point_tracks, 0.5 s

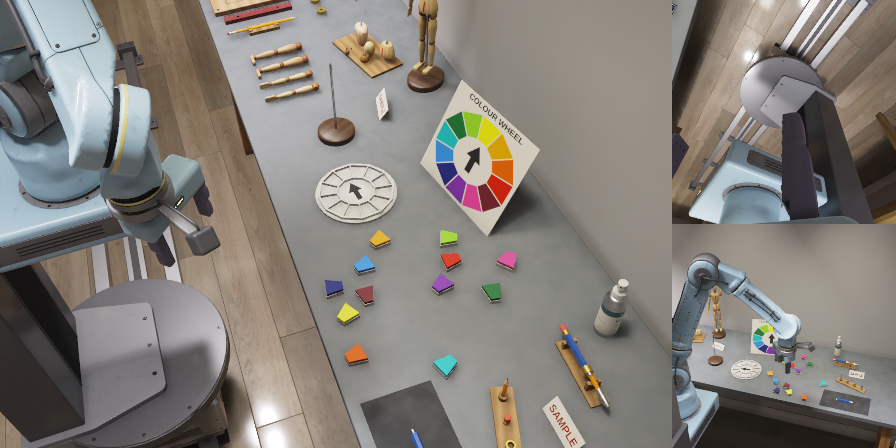R -195 33 797, 10 65 75, -44 71 -55, 72. Camera 1576, -7 -66 -75
0: (133.2, 180.0, 0.706)
1: (188.9, 223.7, 0.822)
2: (143.5, 281.8, 0.771)

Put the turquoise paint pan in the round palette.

0: (186.3, 200.8, 0.719)
1: (243.0, 243.6, 0.829)
2: (192.9, 298.9, 0.784)
